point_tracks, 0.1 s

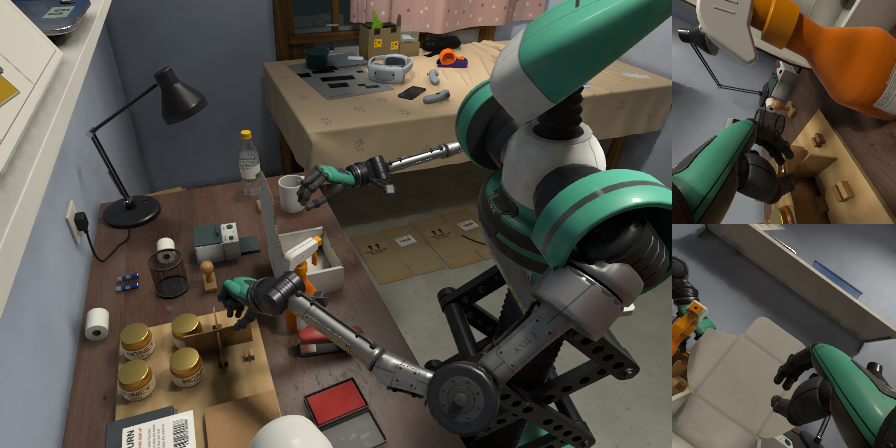R -72 -53 1154, -72 69 1, -49 -50 -71, 13, tips 15 33 124, 24 61 125, 7 61 125, -10 40 66, -22 39 59. L -207 197 964, -48 74 47, 34 65 -68, 17, tips 15 -30 124, 24 -63 125, 6 -63 125, -10 -40 64, -22 -40 58. Base. Camera 821, 0 -81 -58
0: (340.8, 168.3, 1.152)
1: (309.5, 205.1, 1.165)
2: (302.3, 198.0, 1.142)
3: (0.015, 0.033, 0.124)
4: (0.024, 0.061, 0.125)
5: (0.007, 0.061, 0.125)
6: (-0.010, 0.040, 0.066)
7: (-0.022, 0.039, 0.059)
10: (258.7, 278.1, 0.907)
11: (237.4, 324.8, 0.951)
12: (234.0, 310.6, 0.976)
13: (0.015, -0.030, 0.124)
14: (0.024, -0.063, 0.125)
15: (0.006, -0.063, 0.125)
16: (-0.010, -0.040, 0.064)
17: (-0.022, -0.040, 0.058)
base: (0.000, 0.000, 0.000)

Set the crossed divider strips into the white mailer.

0: (340.7, 168.3, 1.152)
1: (309.5, 205.2, 1.165)
2: (302.3, 198.0, 1.142)
7: (-0.021, 0.039, 0.059)
10: (249.6, 274.7, 0.882)
11: (233.9, 324.1, 0.929)
12: (227.9, 310.0, 0.953)
13: (0.015, -0.031, 0.124)
15: (0.006, -0.062, 0.125)
16: (-0.010, -0.040, 0.066)
17: (-0.021, -0.040, 0.059)
